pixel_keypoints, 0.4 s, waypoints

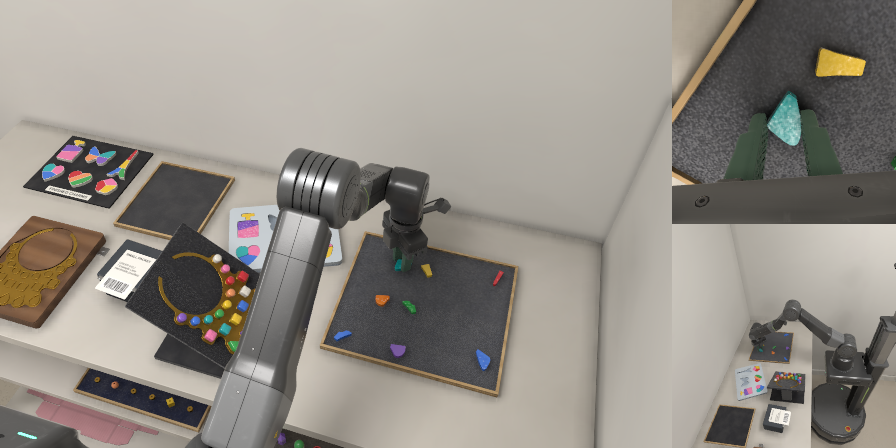R 148 83 1370, 1 68 73, 45 65 -61, 26. Base. Camera 1084, -2 -68 -73

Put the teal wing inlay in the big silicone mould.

R565485489556533488567550492 B500500500
